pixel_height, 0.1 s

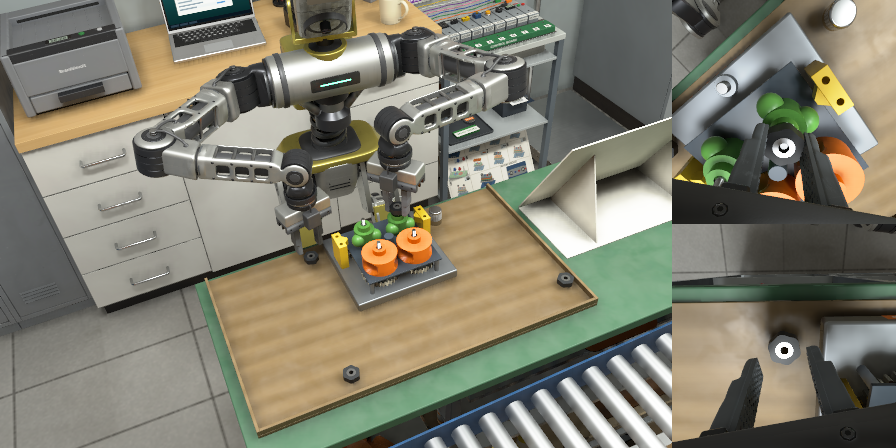R -155 1001 1072, 0 100 0, 83 0 55, 40. L 45 931 1091, 0 100 0, 87 0 -50, 29. Base. Camera 1065, -6 66 75, 100 9 0

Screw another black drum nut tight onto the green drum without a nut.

R308242064 L396206134500526500489
